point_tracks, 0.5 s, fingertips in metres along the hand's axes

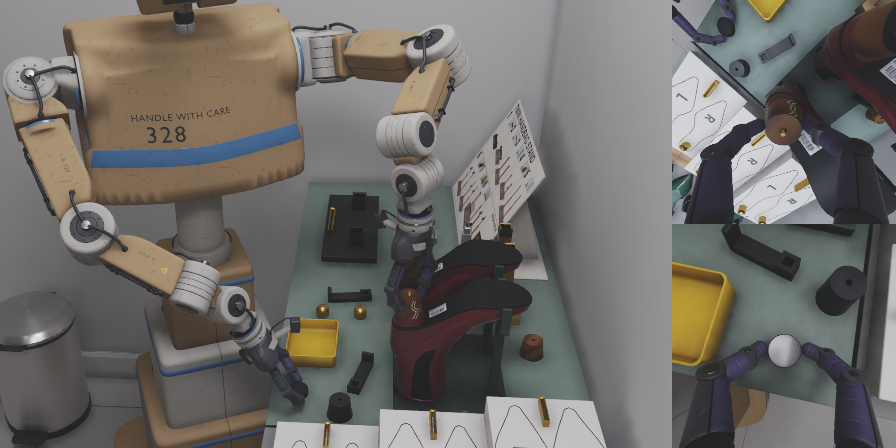R -73 306 1612, 51 71 49, 12 51 -85, 37, tips 0 -26 146, 0 28 147. L 128 128 1492, -1 86 51, 71 -36 61, 40, tips 0 28 146, 0 -28 147. Base. Camera 1106, 1 -86 -51
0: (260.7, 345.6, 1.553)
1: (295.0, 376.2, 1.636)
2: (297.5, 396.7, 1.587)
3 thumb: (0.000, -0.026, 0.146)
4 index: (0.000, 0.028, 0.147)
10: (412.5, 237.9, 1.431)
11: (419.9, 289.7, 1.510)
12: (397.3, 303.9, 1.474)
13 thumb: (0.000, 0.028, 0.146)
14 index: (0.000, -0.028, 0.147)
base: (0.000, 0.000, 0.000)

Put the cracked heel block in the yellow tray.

0: (247.1, 320.5, 1.519)
1: (280.6, 350.8, 1.611)
2: (284.4, 377.3, 1.545)
3 thumb: (0.000, -0.037, 0.146)
4 index: (0.000, 0.036, 0.147)
10: (412.8, 229.7, 1.422)
11: (416.6, 284.4, 1.496)
12: (401.1, 293.9, 1.471)
13 thumb: (0.000, 0.011, 0.140)
14 index: (0.000, -0.002, 0.138)
